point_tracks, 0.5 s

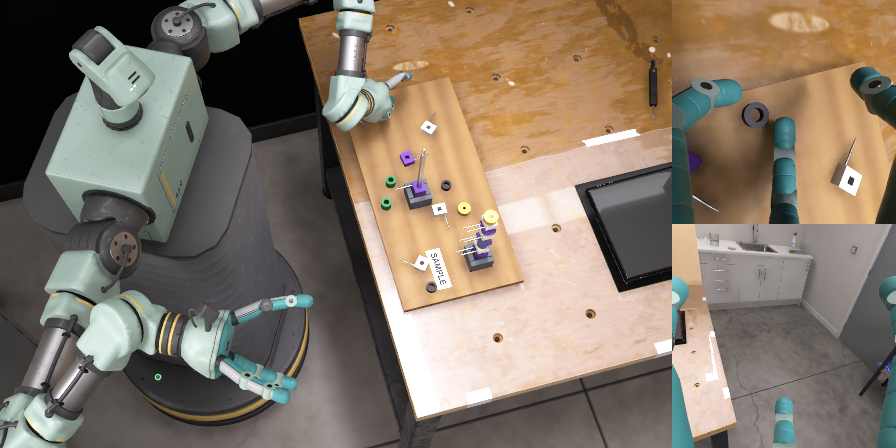R -62 186 1220, 98 20 -4, -21 98 -6, 142, tips 0 -82 147, 71 41 147, -71 41 147. L 117 -288 1994, 42 -23 88, 65 -61 -46, 60, tips 0 62 147, 38 -22 147, -7 -4 146. Camera 1749, -2 -41 -91
0: (205.1, 340.3, 1.224)
1: (302.3, 300.6, 1.224)
2: (277.6, 416.9, 1.215)
3: (0.000, -0.082, 0.147)
4: (0.071, 0.041, 0.147)
5: (-0.071, 0.041, 0.147)
10: (366.6, 100.4, 1.888)
11: (399.3, 82.5, 1.975)
12: (375.3, 106.5, 2.012)
13: (0.000, 0.062, 0.147)
14: (0.038, -0.022, 0.147)
15: (-0.007, -0.004, 0.146)

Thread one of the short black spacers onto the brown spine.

0: (205.2, 340.2, 1.224)
1: (302.5, 300.7, 1.224)
2: (277.6, 417.0, 1.215)
10: (366.1, 105.1, 1.903)
11: (398.7, 87.1, 1.990)
12: (374.8, 110.9, 2.027)
13: (0.000, 0.062, 0.146)
15: (-0.008, -0.004, 0.146)
